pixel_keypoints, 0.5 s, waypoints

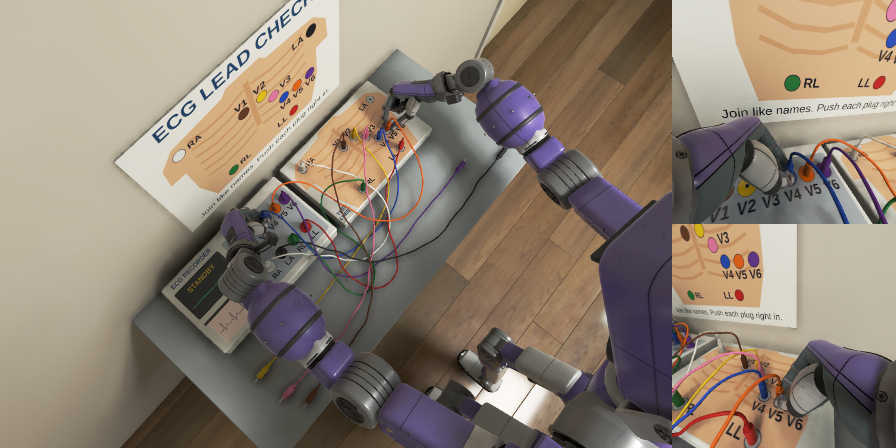R 129 -240 1108, -38 66 64, -80 -59 14, 0, tips 14 38 124, 16 57 125, 7 45 63, -10 43 55. L -165 -14 1030, 39 -20 90, 78 59 -21, 0, tips 15 -36 124, 17 -56 125, 7 -45 63, -11 -43 56. Base. Camera 1054, -1 -29 -96

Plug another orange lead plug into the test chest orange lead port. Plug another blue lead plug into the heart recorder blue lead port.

R576292515556359515549352515t504529486i506471485m500500500r500500501 L395509517430497515424489516t504471487i504528486r500500500 B500500500
